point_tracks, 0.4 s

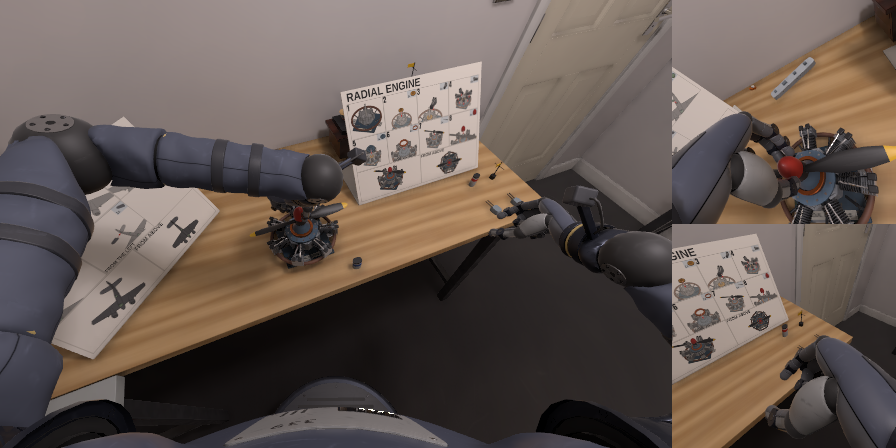R 331 -1 558, -51 17 85, 58 -66 48, 21, tips 15 22 124, 15 72 125, 7 43 74, -10 40 66, -21 39 60. L -83 -27 628, 0 58 82, 66 61 -43, 22, tips 15 -28 125, 24 -66 126, 6 -65 126, -10 -40 66, -21 -39 60. Base. Head 0 54. Camera 625, 0 -58 -81
0: (572.6, 209.9, 0.457)
1: (496.3, 229.4, 0.549)
2: (502.2, 215.8, 0.568)
3: (0.015, 0.022, 0.124)
4: (0.015, 0.072, 0.125)
5: (0.007, 0.043, 0.074)
6: (-0.010, 0.040, 0.066)
7: (-0.021, 0.039, 0.060)
10: (291.6, 172.5, 0.530)
11: (304.1, 216.6, 0.619)
12: (292.8, 205.5, 0.637)
13: (0.015, -0.028, 0.125)
14: (0.024, -0.066, 0.126)
15: (0.006, -0.065, 0.126)
16: (-0.010, -0.040, 0.066)
17: (-0.021, -0.039, 0.060)
base: (0.000, 0.000, 0.000)
head: (0.000, 0.950)

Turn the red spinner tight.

0: (572.6, 209.9, 0.457)
1: (496.3, 229.4, 0.549)
2: (502.2, 215.9, 0.568)
3: (0.016, 0.021, 0.124)
5: (0.007, 0.044, 0.074)
6: (-0.010, 0.040, 0.065)
7: (-0.021, 0.039, 0.059)
10: (291.5, 171.9, 0.531)
11: (299.9, 214.6, 0.622)
12: (296.6, 206.9, 0.635)
13: (0.019, -0.062, 0.111)
14: (0.021, -0.048, 0.120)
15: (0.006, -0.049, 0.118)
16: (-0.010, -0.040, 0.063)
17: (-0.021, -0.039, 0.057)
base: (0.000, 0.000, -0.001)
head: (0.002, 0.951)
